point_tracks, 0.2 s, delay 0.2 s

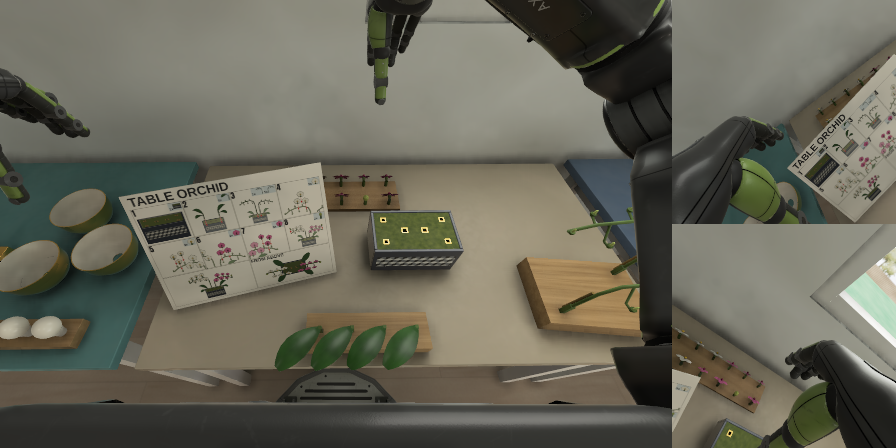R 64 -230 421, 0 58 81, 0 -81 58, 95, tips 15 -12 123, 19 106 124, 4 91 125, -13 98 123, -28 102 104. L -352 -81 334, 0 58 81, 0 81 -58, 96, tips 15 12 123, 21 -106 124, 4 -106 125, -13 -107 122, -28 -104 102. Base. Head 0 54. Camera 684, 0 -58 -81
0: (388.4, -29.5, 0.324)
1: (379.6, 94.2, 0.387)
2: (373.1, 57.2, 0.455)
3: (0.015, -0.012, 0.123)
4: (0.019, 0.106, 0.124)
5: (0.004, 0.091, 0.125)
6: (-0.013, 0.098, 0.123)
7: (-0.028, 0.102, 0.104)
10: (-70.6, 48.5, 0.236)
11: (15.5, 191.9, 0.300)
12: (74.5, 127.8, 0.367)
13: (0.015, 0.012, 0.123)
14: (0.021, -0.106, 0.124)
15: (0.004, -0.106, 0.125)
16: (-0.013, -0.107, 0.122)
17: (-0.028, -0.104, 0.102)
base: (0.000, 0.000, 0.000)
head: (0.002, 0.948)

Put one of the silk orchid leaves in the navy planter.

0: (388.2, -29.5, 0.324)
1: (378.7, 89.7, 0.394)
2: (373.7, 60.6, 0.448)
4: (0.016, 0.106, 0.124)
5: (0.006, 0.043, 0.075)
6: (-0.010, 0.040, 0.068)
7: (-0.021, 0.038, 0.063)
10: (-70.7, 48.6, 0.236)
11: (15.4, 191.8, 0.300)
12: (74.4, 127.8, 0.368)
